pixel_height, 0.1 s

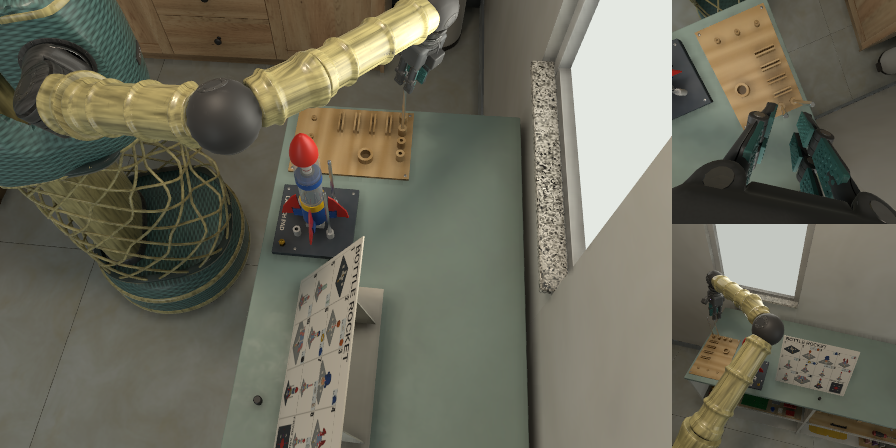R 111 1008 909, -14 98 15, 73 0 68, 29. Base. Camera 1236, -5 88 47, 100 6 0

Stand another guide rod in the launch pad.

R410083205 B500500500
